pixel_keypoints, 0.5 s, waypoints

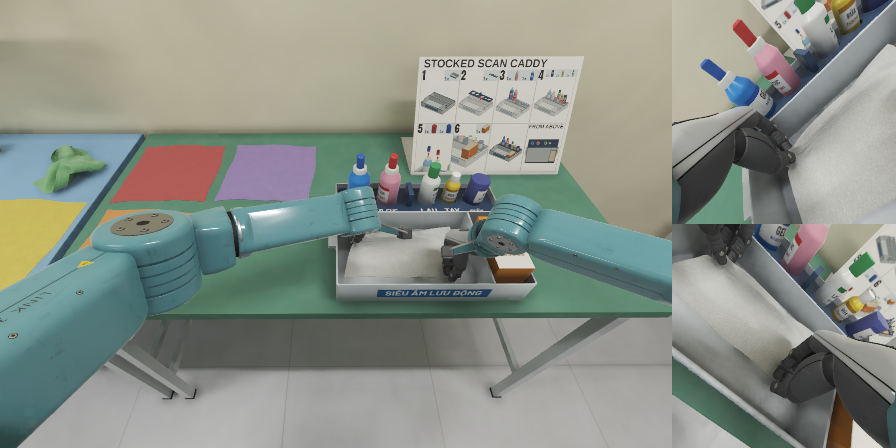R 242 103 650, 0 83 56, 0 -56 83, 3, tips 15 38 124, 21 55 125, 4 57 125. L 47 31 699, 0 66 75, -1 75 -66, 0, tips 17 -45 123, 20 -60 124, 2 -48 124. Base. Head 0 49. Camera 578, 0 -66 -75

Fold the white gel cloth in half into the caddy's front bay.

R626495519615572513611558520t500500500i501506502m499501500 L523462501520524501520514501t503473485i499517493m503509495 B499500500 E499500
